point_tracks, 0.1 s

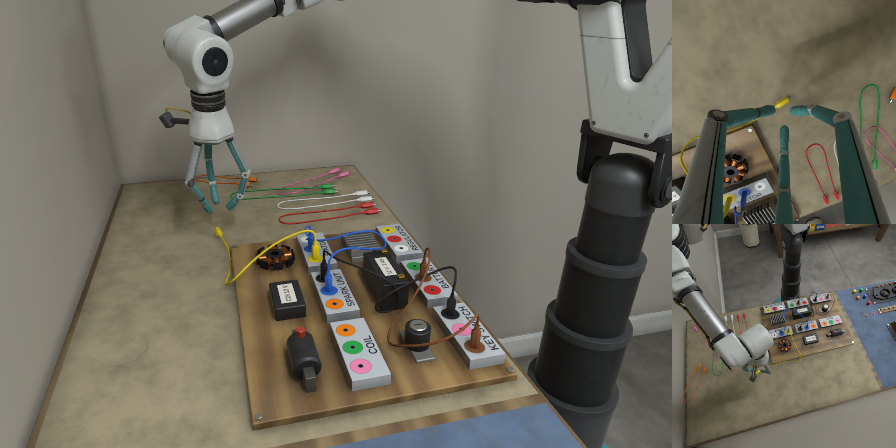R -236 -42 1013, -5 83 56, 58 -43 69, 28, tips 0 -22 200, 15 8 200, -19 12 199. Base. Camera 474, 0 -90 -44
0: (211.9, 147.7, 0.946)
1: (208.0, 207.2, 0.997)
2: (225.8, 197.6, 1.030)
3: (0.000, -0.022, 0.200)
4: (0.015, 0.008, 0.200)
5: (-0.019, 0.012, 0.199)
base: (0.000, 0.000, 0.000)

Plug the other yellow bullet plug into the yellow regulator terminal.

0: (211.6, 158.7, 0.960)
1: (207.3, 216.8, 1.010)
2: (224.6, 207.0, 1.043)
